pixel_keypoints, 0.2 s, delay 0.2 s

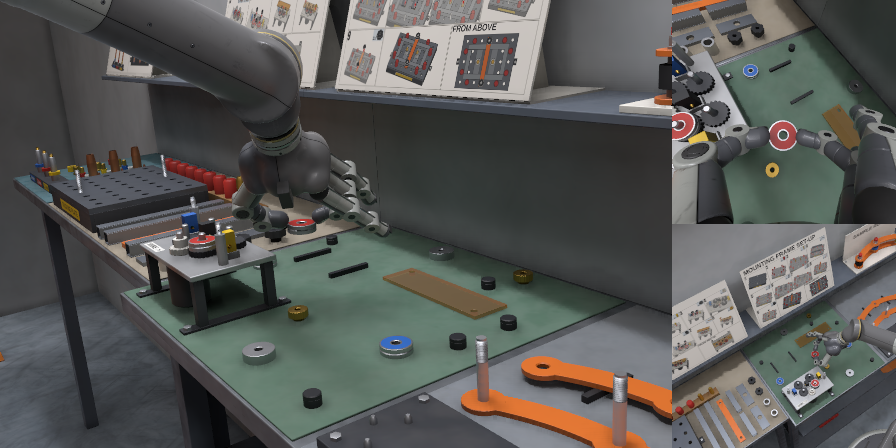R -47 -4 1018, 13 56 82, 99 -13 -6, 31, tips 0 -29 158, 30 95 177, 0 25 161, -30 108 170. Base. Camera 388, -9 -96 -27

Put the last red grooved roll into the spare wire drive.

R395380530392466524417460530t500509496i500501500m500484493r500500500 B500500500
